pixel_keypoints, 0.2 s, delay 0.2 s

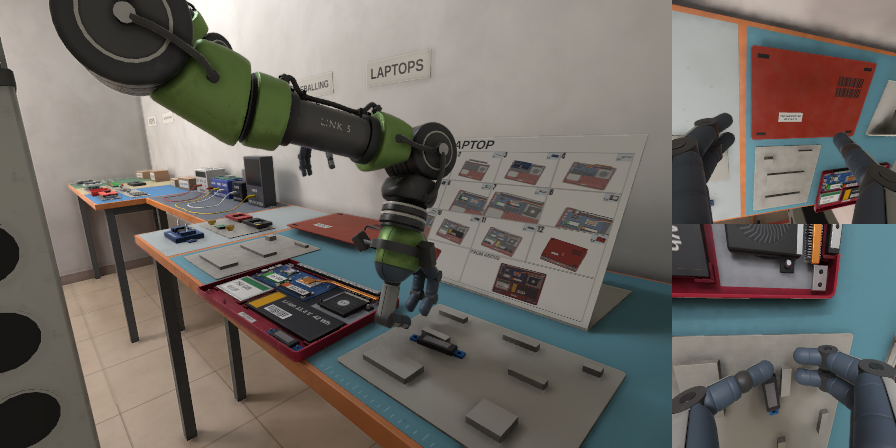R 111 138 538, 21 89 41, 63 -44 64, 19, tips 0 -19 130, 12 17 131, -12 17 131. L -54 -173 1137, 18 98 8, 63 -6 -77, 109, tips 0 64 145, 12 -63 146, -12 -62 147. Base. Camera 1089, -5 -97 -24

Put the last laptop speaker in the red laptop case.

R566549501569667498584640503t500500500i500501500m500501500 L474357500t500500500i500500501m500500500 B500500500
